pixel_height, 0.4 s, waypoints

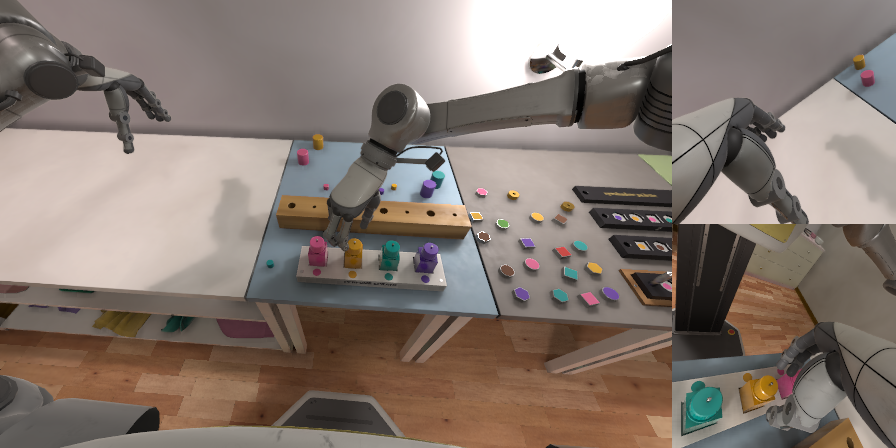R 36 422 327, 0 100 0, -73 0 -68, 50, tips 13 18 134, 26 84 136, 7 83 135, -11 43 70. L -397 302 508, 0 100 0, -7 0 -100, 104, tips 9 10 133, 25 -112 135, 6 -113 135, -11 -113 131. Base. Camera 538, 0 77 64, 100 0 0

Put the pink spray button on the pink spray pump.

R346210134500404499500t500500500i500500500m500500500r500500501 L146129234 B500500500
